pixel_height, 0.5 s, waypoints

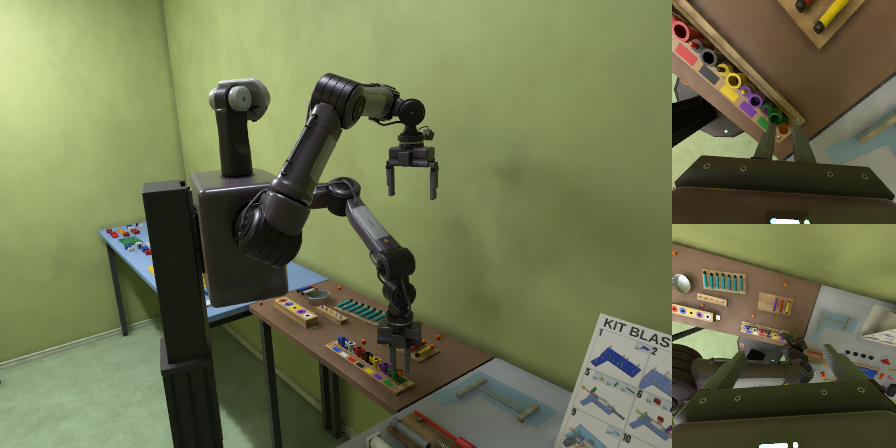R 187 254 1237, 0 100 0, 82 0 -58, 110. L 132 683 1101, 0 100 0, 97 0 -23, 23. Base. Camera 741, -1 26 97, 100 5 0

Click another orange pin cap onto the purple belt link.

R411192487500500500500 L411349068496429499503 B500500500
